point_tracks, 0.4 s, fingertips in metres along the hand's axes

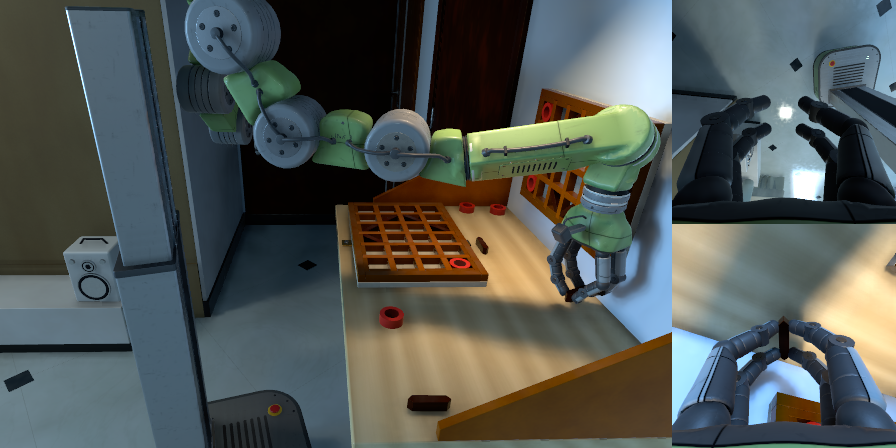R 401 107 712, 2 89 45, -45 -39 80, 7, tips 18 -11 146, 18 12 147, -18 11 146, -18 -12 146. L -239 -250 1429, -1 90 43, 11 43 -90, 30, tips 18 23 147, 18 -23 147, -18 -23 147, -18 23 147. Base. Camera 445, 1 -90 -43
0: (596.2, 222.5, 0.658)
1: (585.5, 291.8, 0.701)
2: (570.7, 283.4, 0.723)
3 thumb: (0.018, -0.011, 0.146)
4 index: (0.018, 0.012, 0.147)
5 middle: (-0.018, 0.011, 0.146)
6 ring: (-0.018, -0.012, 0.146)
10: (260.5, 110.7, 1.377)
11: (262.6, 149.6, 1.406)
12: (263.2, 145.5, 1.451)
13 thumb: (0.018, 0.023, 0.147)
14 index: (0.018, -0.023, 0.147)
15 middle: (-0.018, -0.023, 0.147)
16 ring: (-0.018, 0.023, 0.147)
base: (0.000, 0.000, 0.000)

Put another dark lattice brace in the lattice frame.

0: (540.8, 199.2, 0.721)
1: (532.3, 262.8, 0.768)
2: (522.5, 257.9, 0.783)
3 thumb: (0.018, -0.002, 0.143)
4 index: (0.018, 0.000, 0.142)
5 middle: (-0.018, -0.001, 0.141)
6 ring: (-0.018, 0.002, 0.141)
10: (260.3, 110.8, 1.378)
11: (262.4, 149.6, 1.407)
12: (263.0, 145.5, 1.452)
